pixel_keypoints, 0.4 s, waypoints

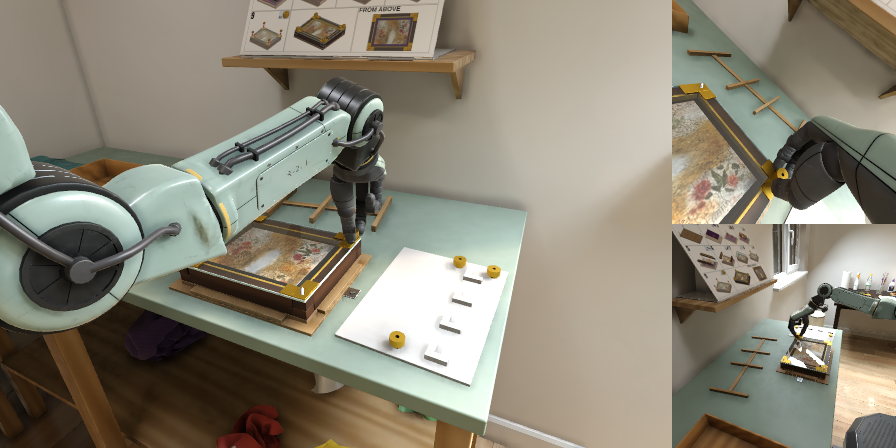R 28 9 719, 4 88 46, 20 -46 86, 11, tips 19 41 148, 31 70 150, 8 71 150, -13 49 77. Base. Camera 411, -3 -89 -46

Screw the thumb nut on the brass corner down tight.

R513409497512510504516503490t502516495i498493497m500490496r500500496 B500500500
